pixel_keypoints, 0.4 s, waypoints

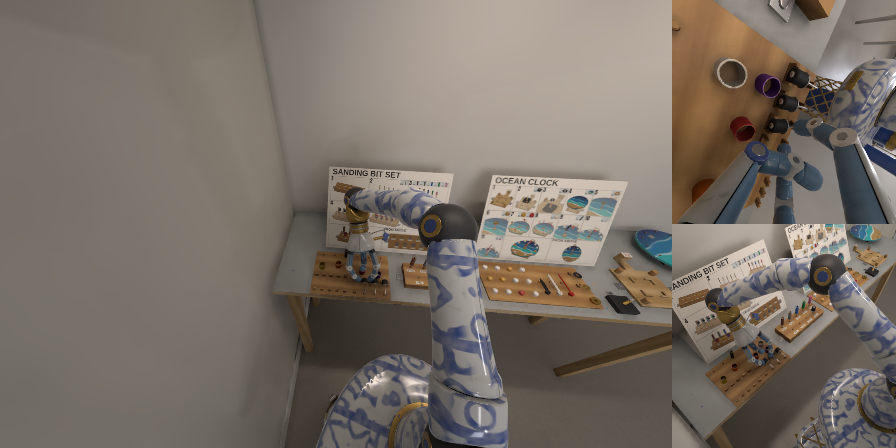R 94 169 733, 13 98 17, -20 20 -96, 31, tips 0 29 103, 18 11 147, -18 11 147. Base. Camera 1541, 0 -69 -72

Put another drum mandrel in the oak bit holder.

R523530523528577522527586523t500500499i501500500m500500500 B500500500
